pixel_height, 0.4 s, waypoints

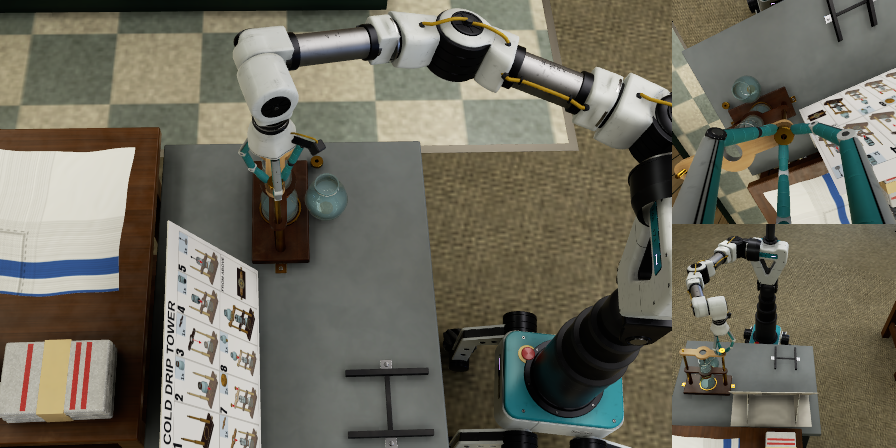R -74 1300 719, 0 100 0, -78 0 -63, 22, tips 0 -17 198, 15 9 198, -16 8 199. Camera 1614, 3 90 44, 100 -3 0

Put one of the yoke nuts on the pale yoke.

R275182313500422500503t500499500i501500500m500501500
